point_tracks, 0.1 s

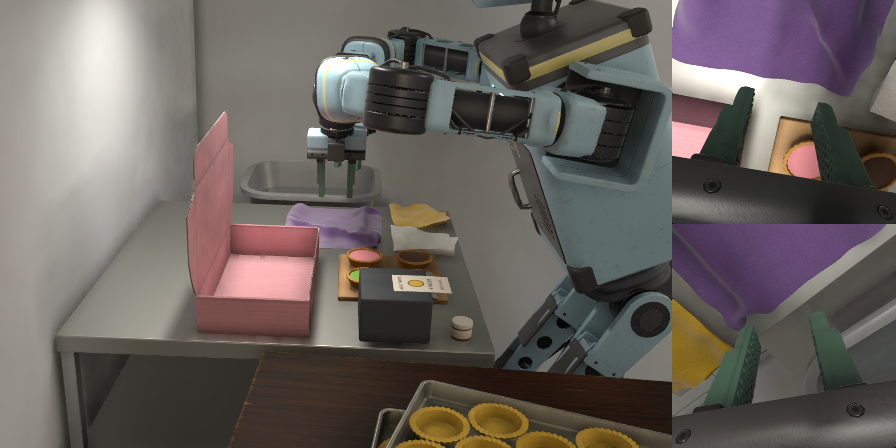R 26 -137 1706, -4 94 35, -88 -19 43, 38. L 0 -66 1499, -2 90 43, 100 3 -2, 44. Base. Camera 580, 3 -94 -35
0: (348.9, 109.1, 1.664)
1: (358.2, 164.1, 1.693)
2: (335.2, 159.9, 1.718)
10: (336.1, 131.4, 1.448)
11: (350.9, 190.0, 1.499)
12: (318.6, 188.9, 1.500)
base: (0.000, 0.000, 0.000)

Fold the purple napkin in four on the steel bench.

0: (344.3, 107.6, 1.662)
1: (354.4, 162.2, 1.695)
2: (330.0, 159.0, 1.713)
10: (330.9, 129.6, 1.451)
11: (344.8, 188.7, 1.500)
12: (314.0, 187.5, 1.501)
